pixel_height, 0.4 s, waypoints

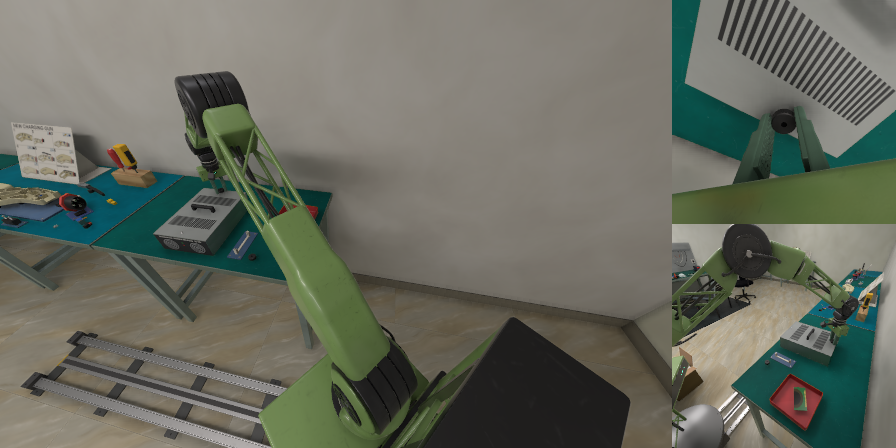R -539 604 887, 0 100 0, -81 0 -59, 26. Camera 693, 0 67 74, 100 0 0

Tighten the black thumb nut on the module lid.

R221191089500577500489
